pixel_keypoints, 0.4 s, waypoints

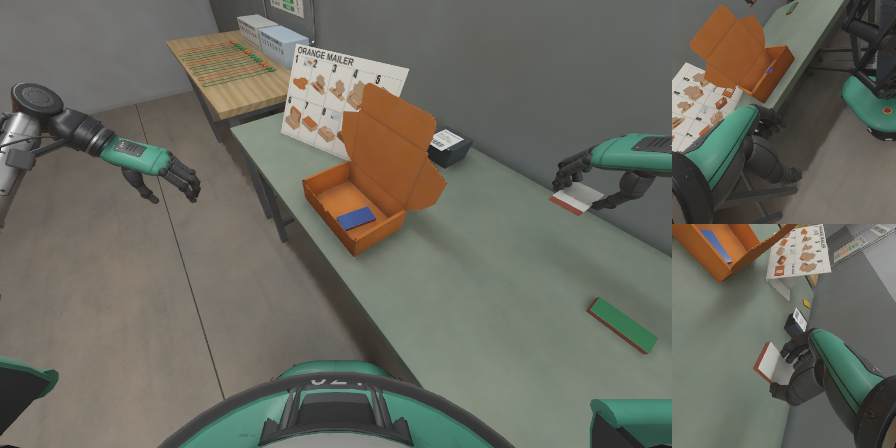R 443 -55 405, 26 44 86, -54 -67 51, 43, tips 15 18 124, 21 77 125, 4 74 125, -13 69 121, -27 72 109. L -371 -60 509, 1 62 78, -100 8 -5, 70, tips 14 -4 125, 21 -90 126, 4 -89 126, -13 -90 122, -27 -90 109. Base. Head 0 48. Camera 1339, 0 -61 -79

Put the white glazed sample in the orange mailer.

R712320361685431405657408393t502527493i499482496m500492498l500500500 L299390501315461500359457501i500500500m500500499r500500500l500499500 B500500500
